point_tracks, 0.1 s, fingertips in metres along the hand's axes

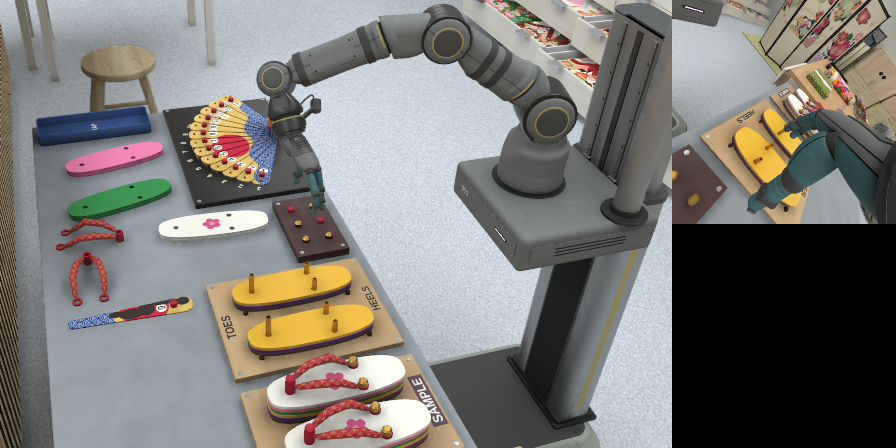R -53 -59 1446, -2 80 59, 45 54 -71, 81, tips 12 -11 103, 18 89 104, 3 90 105. Base. Camera 984, 5 -80 -60
0: (306.6, 136.4, 1.375)
1: (295.6, 178.6, 1.482)
2: (318.3, 205.7, 1.410)
3 thumb: (0.012, -0.011, 0.103)
4 index: (0.018, 0.089, 0.104)
5 middle: (0.003, 0.090, 0.105)
base: (0.000, 0.000, 0.000)

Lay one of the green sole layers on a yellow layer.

0: (308.6, 145.2, 1.374)
1: (293.6, 188.0, 1.478)
2: (321.8, 213.9, 1.411)
